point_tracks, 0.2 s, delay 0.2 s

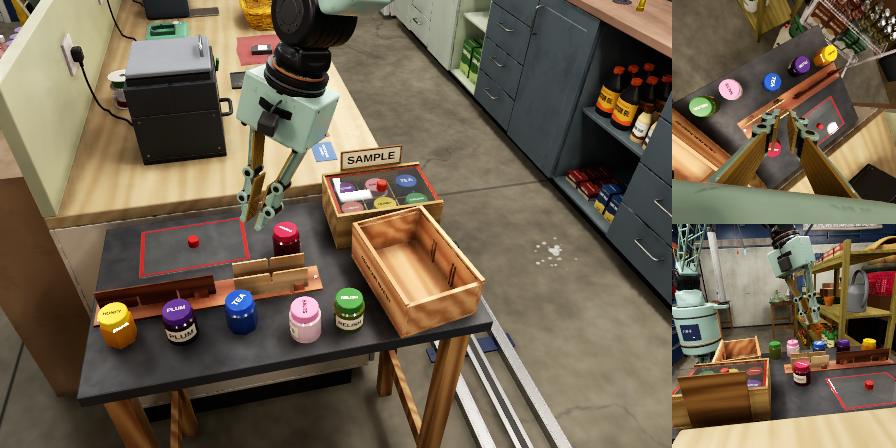R -133 -20 866, -31 75 58, -86 -49 17, 16. Base. Camera 740, 0 -76 -64
0: (273.3, 151.7, 0.797)
1: (265.1, 216.1, 0.863)
2: (247.4, 205.9, 0.869)
base: (0.000, 0.000, 0.000)

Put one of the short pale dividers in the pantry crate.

0: (264.7, 155.5, 0.829)
1: (251.5, 218.8, 0.887)
2: (238.9, 206.4, 0.901)
